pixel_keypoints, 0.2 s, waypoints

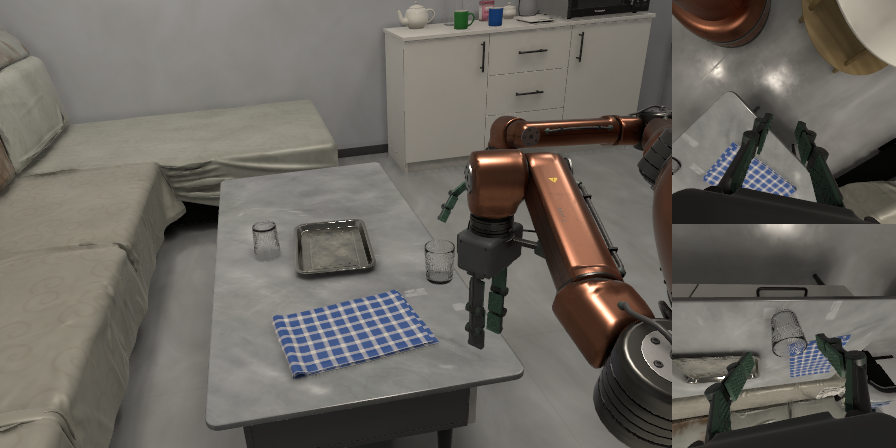R 312 2 1440, -46 88 14, 44 37 -82, 105. L 247 170 923, 7 90 43, -71 35 -61, 42. Camera 786, -7 -90 -43

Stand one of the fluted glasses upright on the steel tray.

R642439499606489497634515501 L651558500
